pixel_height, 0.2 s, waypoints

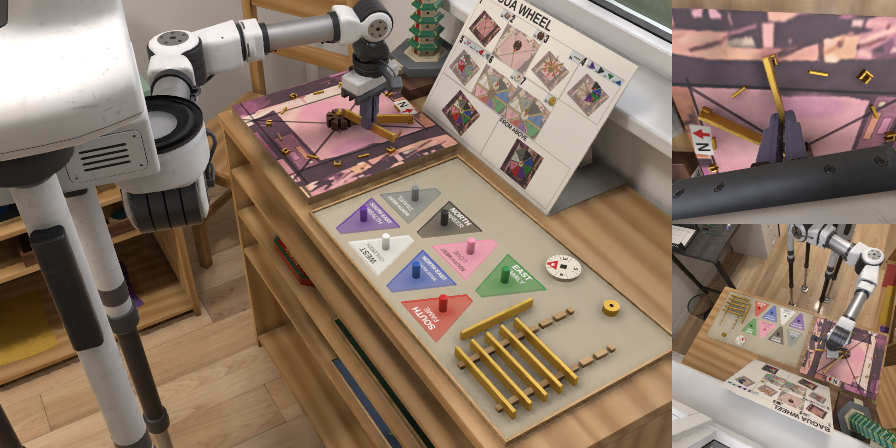R 29 873 1337, -4 100 3, -73 0 -68, 5. Base. Camera 939, -3 65 76, 100 4 0

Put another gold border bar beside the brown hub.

R366125052500500500495 B500500500
